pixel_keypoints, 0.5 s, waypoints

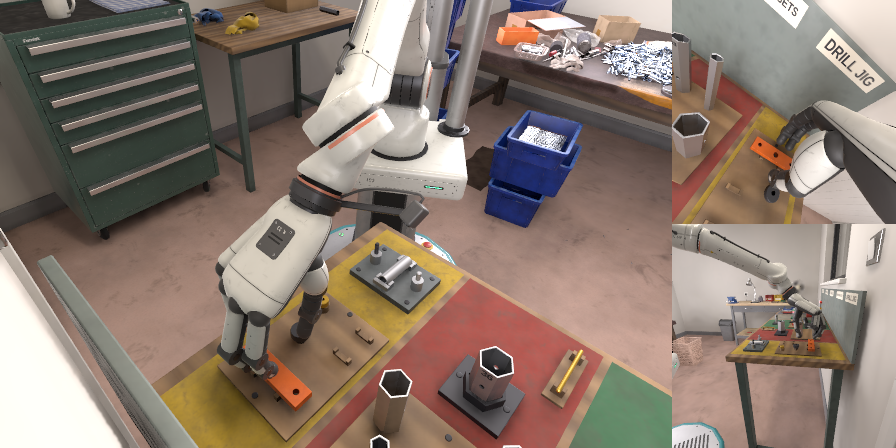R -68 157 561, -2 76 64, -69 46 -57, 49, tips 21 32 177, 34 102 178, 9 102 178, -14 57 94, -30 56 84. Base. Camera 556, 2 -77 -64

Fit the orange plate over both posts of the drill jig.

R430626519453690510422730524t500505500i500495500m500495500r500500500l501500500 B500500500
